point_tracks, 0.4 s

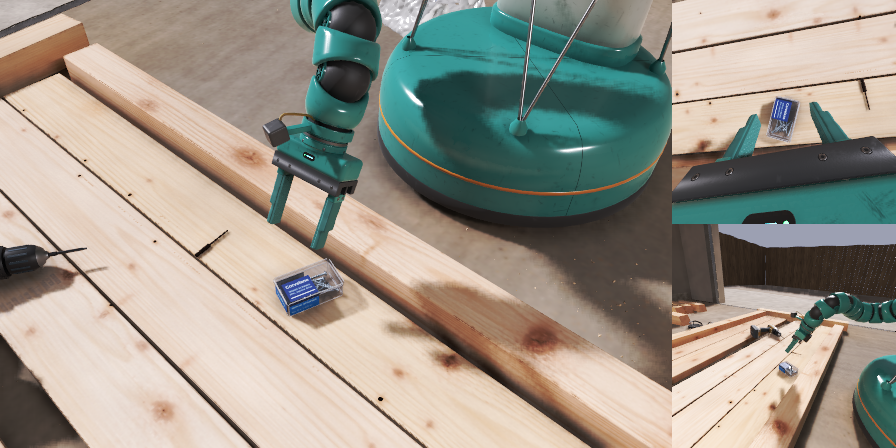R -54 4 815, -30 89 34, -79 -43 44, 69. Camera 749, -1 -71 -70
0: (321.3, 145.3, 0.775)
1: (320.9, 240.5, 0.796)
2: (272.1, 212.5, 0.835)

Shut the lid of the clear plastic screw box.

done
